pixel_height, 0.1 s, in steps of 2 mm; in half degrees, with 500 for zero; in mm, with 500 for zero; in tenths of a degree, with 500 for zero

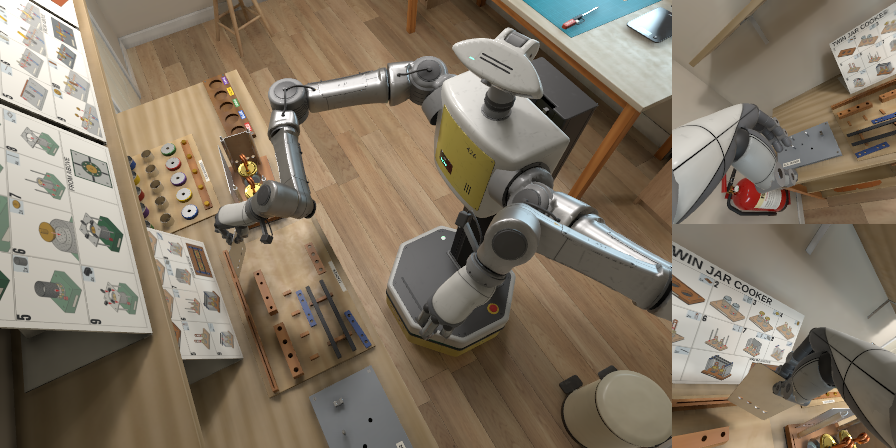R -359 980 562, -23 97 1, -97 -23 11, 0, tips 17 41 134, 25 56 136, 7 56 133, -11 44 63. L 131 807 272, 0 100 0, 76 0 65, 35, tips 14 -25 134, 26 -77 136, 7 -77 135, -11 -43 71. Base. Camera 2061, -7 85 52, 100 8 0

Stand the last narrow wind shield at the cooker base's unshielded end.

R236230540501521500500t501503499i501502500m500499500r500500501 L439316627500500500499t499500500i500501500r500500500 B500500500
